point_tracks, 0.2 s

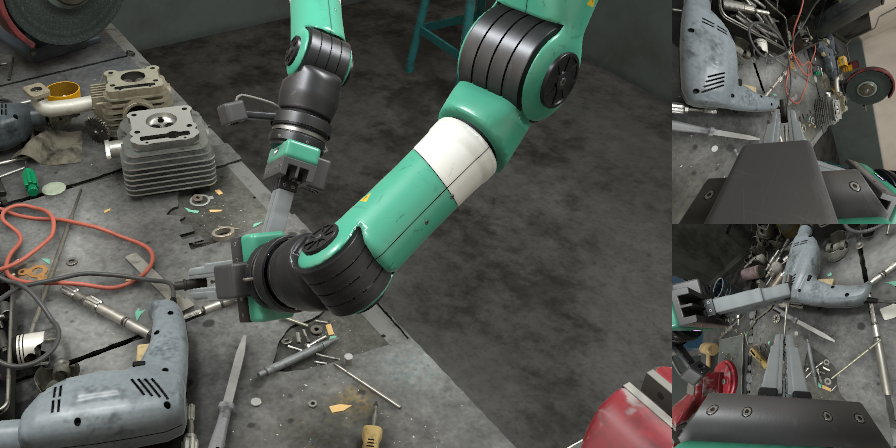R -80 48 901, -25 96 -14, -31 6 95, 2. L -142 62 869, -61 10 78, -12 -99 4, 10. Base. Camera 721, 1 -80 -60
0: (290.3, 162.7, 0.918)
1: (264.3, 266.3, 0.890)
2: (259.7, 266.4, 0.911)
10: (262.5, 275.9, 0.774)
11: (199.4, 268.1, 0.869)
12: (202.6, 296.0, 0.868)
base: (0.000, 0.000, 0.000)

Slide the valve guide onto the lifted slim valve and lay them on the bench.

0: (290.3, 162.6, 0.917)
1: (264.1, 266.1, 0.891)
2: (259.8, 266.3, 0.910)
10: (270.2, 275.5, 0.778)
11: (207.0, 272.3, 0.873)
12: (209.2, 291.0, 0.872)
